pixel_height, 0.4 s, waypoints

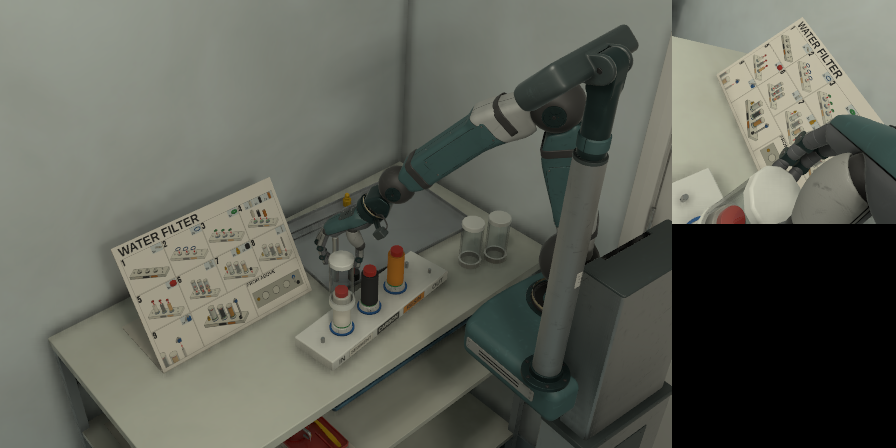R -1 1143 1371, 0 100 -2, -95 0 33, 51, tips 15 13 125, 24 78 126, 7 79 125. Base. Camera 1378, -1 61 79, 100 1 0

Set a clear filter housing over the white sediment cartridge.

R340277183501501500485t501520497i499489499m500490498
